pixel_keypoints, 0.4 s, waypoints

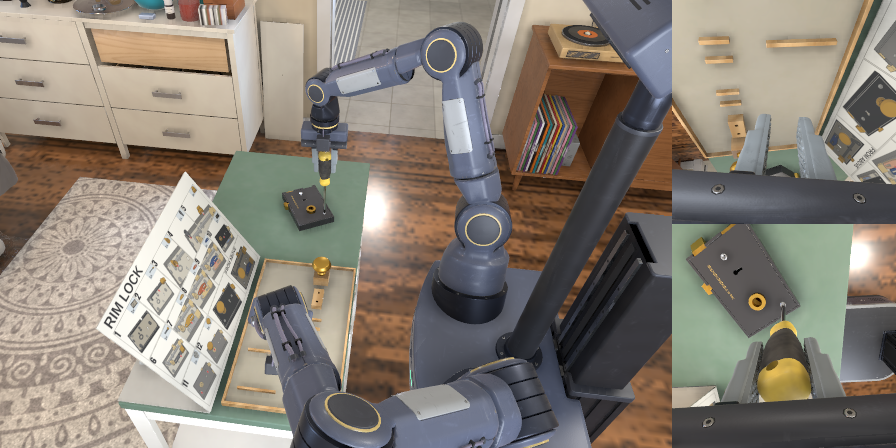R -29 -147 1253, -1 73 68, 100 7 -5, 33. L -113 198 991, -12 27 96, -97 -25 -5, 22. Base. Camera 948, 3 -72 -69

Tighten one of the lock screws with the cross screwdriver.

R488355502484416501492415503 L444636500434640500454647500 B500500500
